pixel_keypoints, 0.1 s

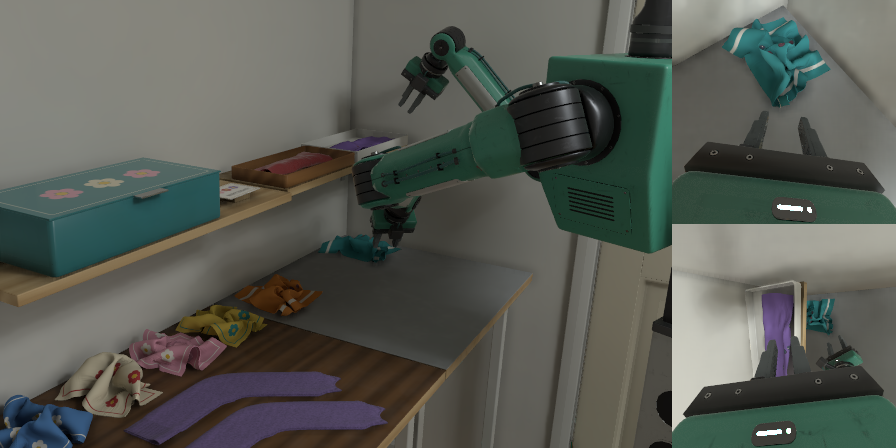R 190 -316 1887, -41 62 67, 77 63 -10, 20. L 134 50 1924, -16 59 79, 98 -3 21, 44. Base. Camera 689, 3 -95 -30

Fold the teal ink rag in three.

R592270500 L557491505558530505536531505 B500500500
